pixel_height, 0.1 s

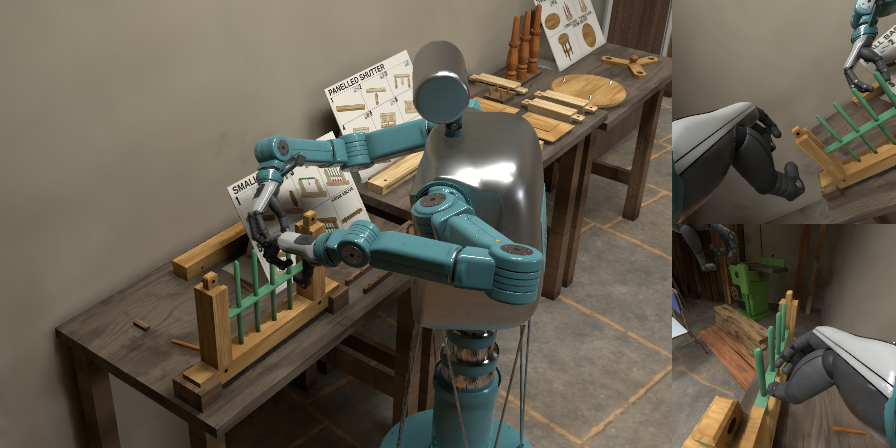R -130 1141 1797, 43 79 -43, -72 2 -70, 23, tips 15 28 125, 24 66 125, 7 66 125. L -104 1035 1506, -37 91 20, 80 42 -43, 28, tips 16 -17 107, 16 -77 107, 6 -44 74. Base. Camera 1387, 0 52 85, 100 0 0

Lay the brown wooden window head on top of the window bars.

R277235247502500501501t500500500i500500500m500500500 L280272353503498499500t500500500i500500500m500500499 B500500500
